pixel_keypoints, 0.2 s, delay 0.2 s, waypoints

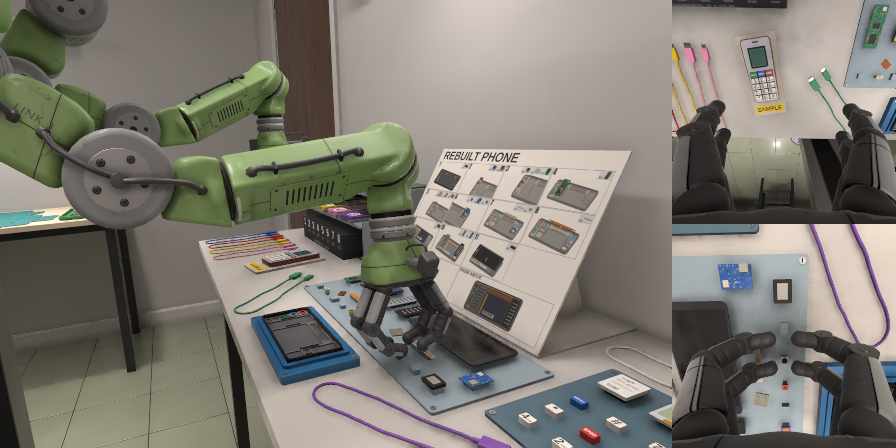R 92 167 573, 11 99 4, -93 12 -36, 14, tips 18 -15 131, 18 15 131, -18 15 131, -18 -15 131. L -138 -60 1004, 5 98 20, 36 17 -92, 126, tips 18 74 147, 18 -74 147, -18 -74 147, -18 74 147. Base. Camera 303, -5 -98 -19

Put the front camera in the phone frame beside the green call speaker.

R559558503581688504555697501t500500500i500500500m500500500r500500500 L435381501447465501432455501 B500500500
